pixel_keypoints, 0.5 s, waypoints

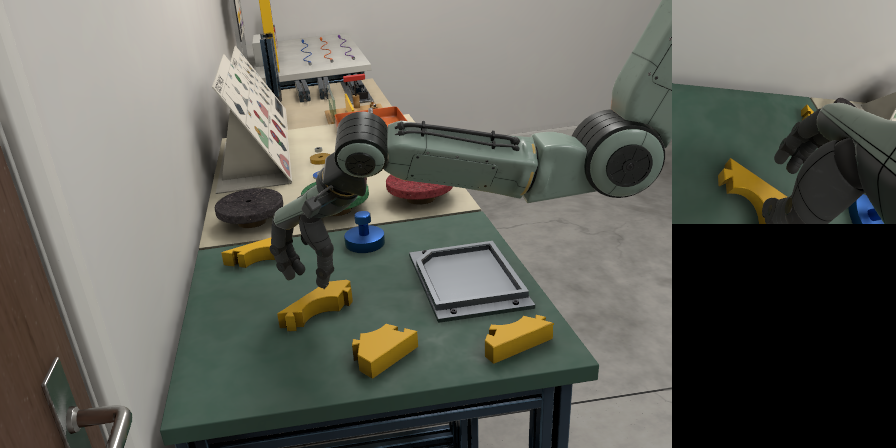R -46 78 1024, 10 90 43, -74 -22 64, 43, tips 19 25 148, 31 88 150, 8 87 150, -13 48 80. Base. Camera 582, -10 -90 -43

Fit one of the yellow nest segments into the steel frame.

R460480500482587502457573498t500504500i500496500m500495500r500500500 B500500500
